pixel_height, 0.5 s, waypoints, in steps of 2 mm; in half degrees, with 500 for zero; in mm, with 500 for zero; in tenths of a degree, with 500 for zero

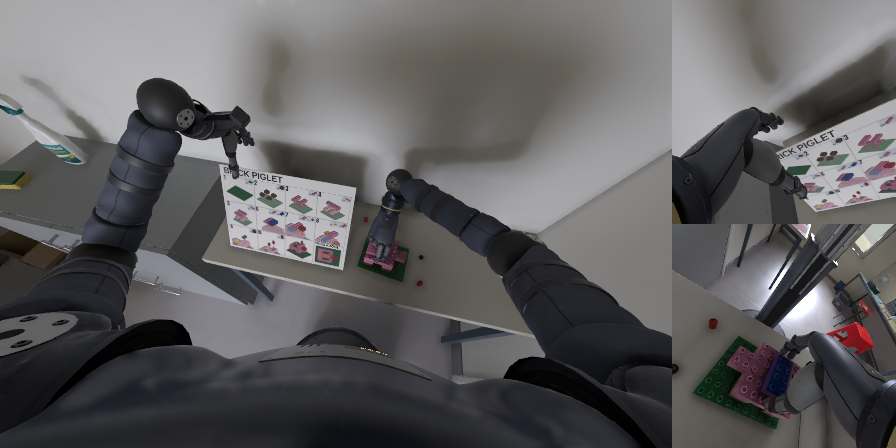R 154 663 316, 1 100 0, -35 0 -94, 73, tips 15 2 124, 24 90 126, 7 90 125, -10 42 57, -22 41 52. L -237 396 441, 0 100 0, -9 0 -100, 96, tips 15 12 123, 21 -106 124, 4 -106 125, -13 -107 122, -28 -104 102. Base. Camera 1507, 0 85 52, 100 0 0

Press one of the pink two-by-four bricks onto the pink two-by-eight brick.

R383243432500500500500t500500500i499501499m500501500r500499505l500499505 L242156555 B500500500
